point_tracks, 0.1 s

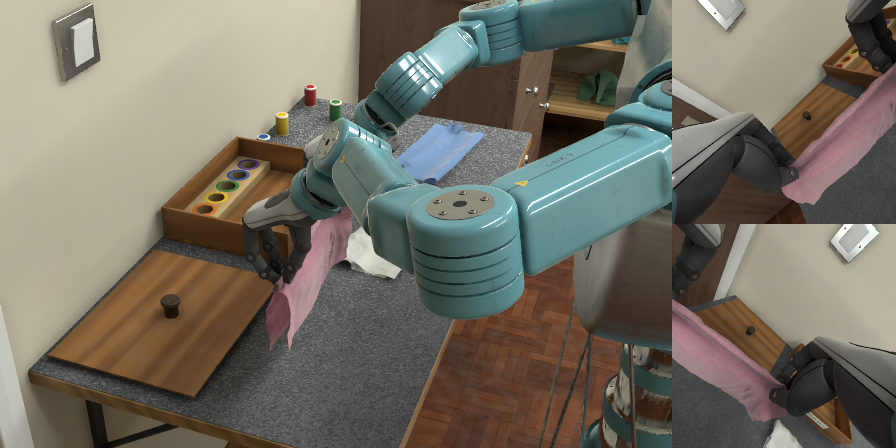R -10 -30 1290, -1 85 53, -93 -20 30, 0, tips 16 35 122, 20 49 123, 4 43 124. L -76 61 1142, -1 85 53, 93 20 -30, 0, tips 14 -32 123, 19 -45 124, 4 -43 123. Base. Camera 845, 1 -85 -53
0: (329.2, 127.6, 1.227)
1: (334.7, 203.5, 1.287)
2: (321.9, 200.9, 1.293)
3: (0.016, 0.035, 0.122)
4: (0.020, 0.049, 0.123)
5: (0.004, 0.043, 0.124)
10: (273.9, 189.5, 1.079)
11: (283.2, 272.1, 1.139)
12: (269.0, 268.7, 1.145)
13: (0.014, -0.032, 0.123)
14: (0.019, -0.045, 0.124)
15: (0.004, -0.043, 0.123)
base: (0.000, 0.000, 0.000)

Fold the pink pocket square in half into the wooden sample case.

0: (332.4, 122.1, 1.235)
1: (338.1, 197.8, 1.296)
2: (325.4, 195.2, 1.302)
3: (0.016, 0.045, 0.119)
4: (0.020, 0.044, 0.120)
5: (0.004, 0.041, 0.122)
10: (278.0, 181.8, 1.087)
11: (286.9, 264.2, 1.148)
12: (272.8, 260.9, 1.153)
13: (0.017, -0.047, 0.119)
14: (0.019, -0.036, 0.120)
15: (0.004, -0.040, 0.122)
